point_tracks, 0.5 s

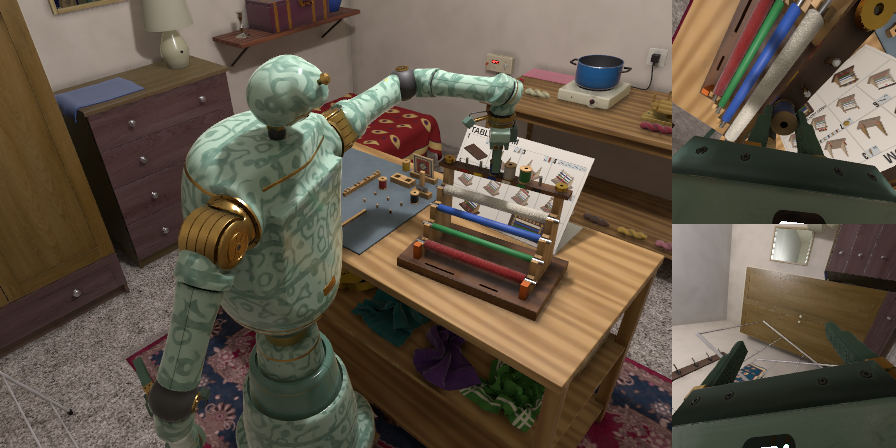R -463 357 1281, -54 -73 42, 16 40 90, 110. L 440 -163 1413, 7 82 56, 22 -56 80, 31. Base. Camera 1767, -7 -83 -56
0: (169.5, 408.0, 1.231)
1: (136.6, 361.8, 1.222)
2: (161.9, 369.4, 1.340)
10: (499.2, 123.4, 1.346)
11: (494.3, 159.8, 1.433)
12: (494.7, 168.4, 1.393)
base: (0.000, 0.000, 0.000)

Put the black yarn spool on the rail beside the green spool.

0: (169.6, 407.9, 1.231)
1: (136.7, 361.8, 1.222)
2: (162.0, 369.4, 1.340)
10: (499.7, 120.0, 1.341)
11: (494.6, 155.9, 1.433)
12: (495.2, 166.3, 1.383)
